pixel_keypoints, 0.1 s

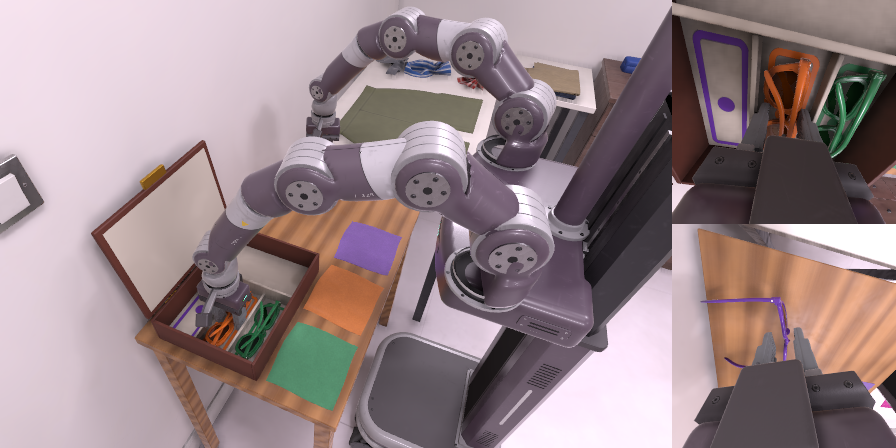R -42 -205 1239, -5 70 71, 100 2 5, 28. L -233 208 900, -6 71 71, 93 30 -22, 42. Base. Camera 813, 5 -71 -70

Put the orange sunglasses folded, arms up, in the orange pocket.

R486346500 L387591500406647500382632500 B500500500
